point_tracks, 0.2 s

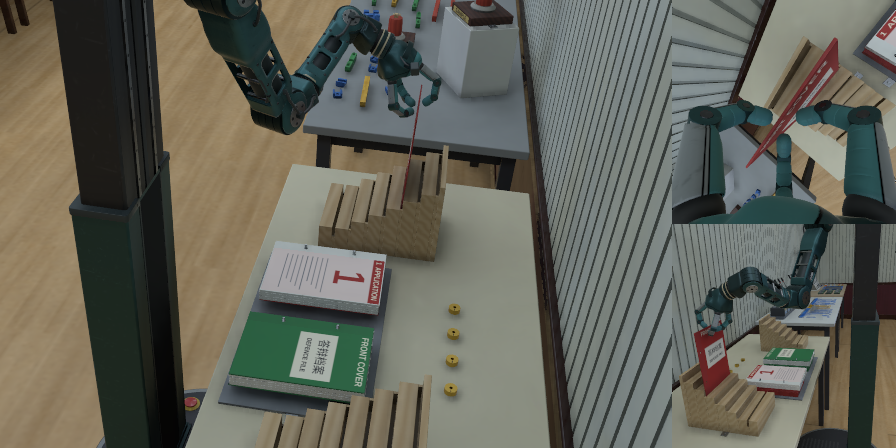R 179 -251 1827, 40 79 47, -91 26 33, 30, tips 0 -23 137, 21 12 137, -20 12 137. Base. Camera 1900, 6 -82 -57
0: (396.5, 60.6, 1.771)
1: (427.3, 105.1, 1.819)
2: (405.8, 112.2, 1.836)
3: (0.000, -0.023, 0.137)
4: (0.021, 0.012, 0.137)
5: (-0.020, 0.012, 0.137)
base: (0.000, 0.000, 0.000)

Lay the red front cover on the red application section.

0: (396.4, 60.5, 1.771)
1: (426.1, 105.3, 1.820)
2: (406.9, 111.6, 1.835)
3: (0.000, -0.015, 0.145)
